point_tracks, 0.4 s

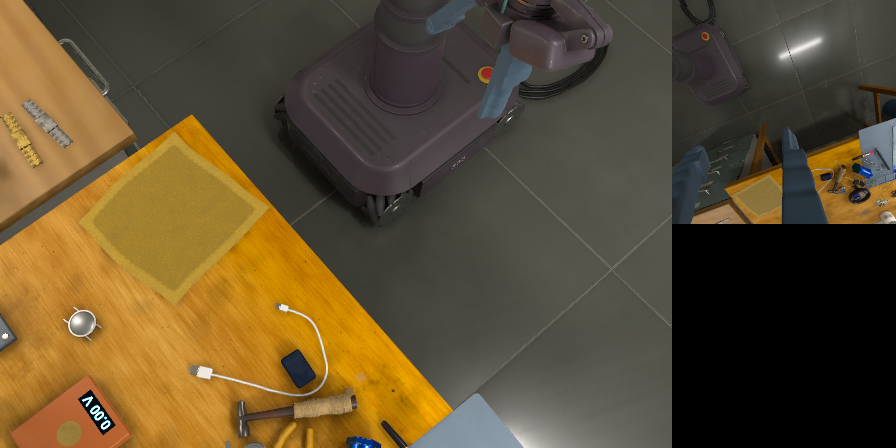R 192 -151 948, -7 48 87, 46 79 -40, 116. Camera 1773, -1 -39 -92
0: (515.9, 34.5, 0.843)
1: (460.0, 63.4, 0.975)
2: (519.7, 142.9, 0.920)

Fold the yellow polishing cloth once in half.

0: (440.8, 33.1, 0.868)
1: (397.3, 69.2, 1.000)
2: (430.4, 147.4, 0.927)
